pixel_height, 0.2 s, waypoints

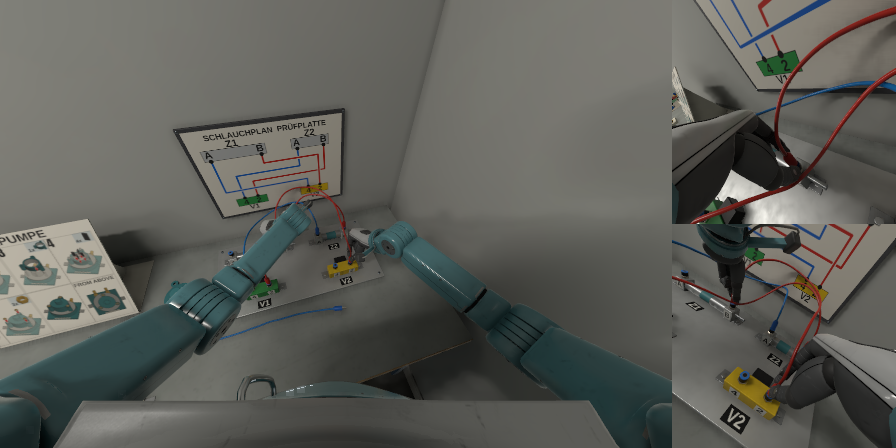R 49 600 395, -24 97 -8, -33 0 94, 0, tips 16 36 124, 17 55 126, 7 44 71. L -192 608 469, 6 97 23, 97 0 -26, 10, tips 16 -29 124, 15 -64 125, 6 -44 74. Base. Head 0 49. Camera 688, 0 75 66, 100 0 0

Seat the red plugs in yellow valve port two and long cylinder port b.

R351255083499500499500t500509497i501490497m500500500 L278235092500500500500t501500500i500500500m500500499 B500500500 E500500
